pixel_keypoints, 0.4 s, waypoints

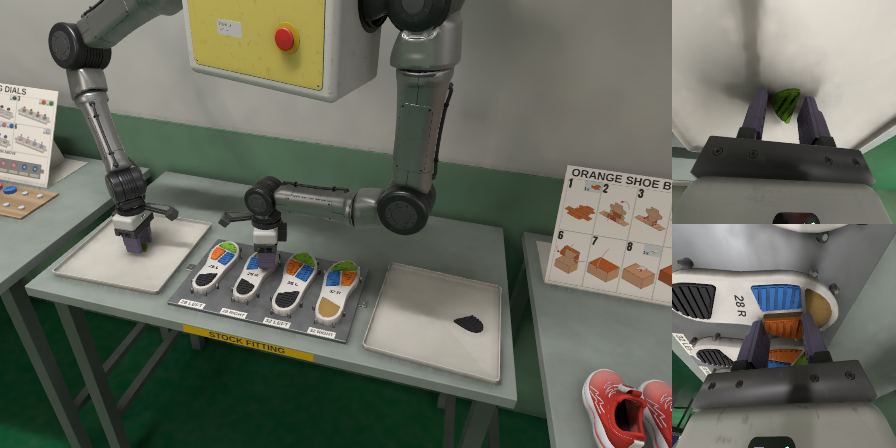R -168 81 1153, -5 83 56, -5 -56 83, 41. L -515 49 1226, -4 83 56, -18 54 -82, 40. Base. Camera 767, 5 -83 -55

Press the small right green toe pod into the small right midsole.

R430489503430563500432537506 L295470501301533511308523492 B500500500
